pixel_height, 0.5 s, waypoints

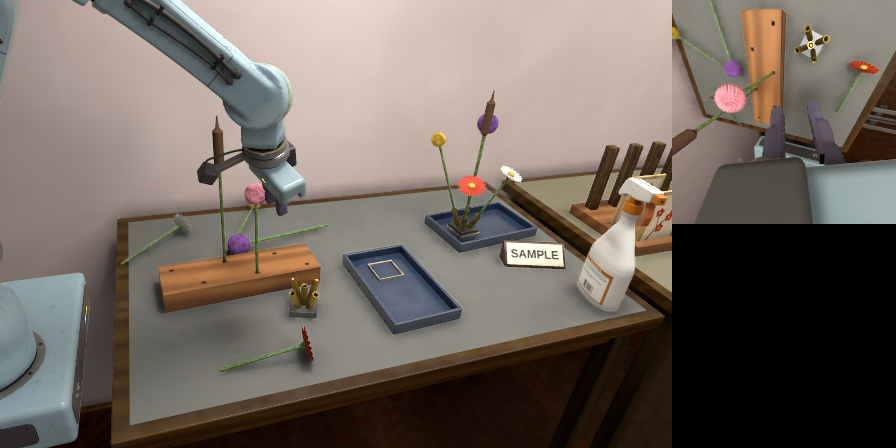R -78 384 738, 7 95 30, 60 20 -78, 24. Base. Camera 628, 3 50 87, 100 -7 0

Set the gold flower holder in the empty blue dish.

R291246143506436481500 B500500500
